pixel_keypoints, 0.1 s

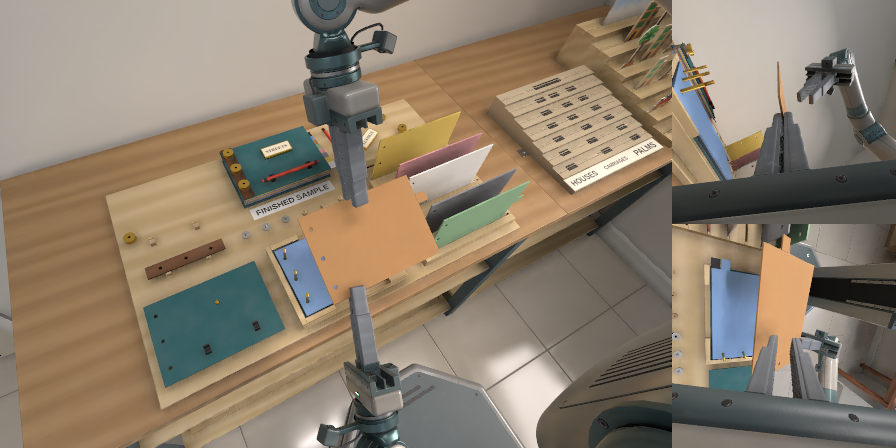R 29 -46 561, 17 82 55, 45 43 -78, 18. L 34 112 596, -15 -98 9, 27 -13 -96, 2. Base. Camera 695, 6 -53 -84

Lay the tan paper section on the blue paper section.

R500377504498463533510484545 L526711503512599547510601538 B500500500
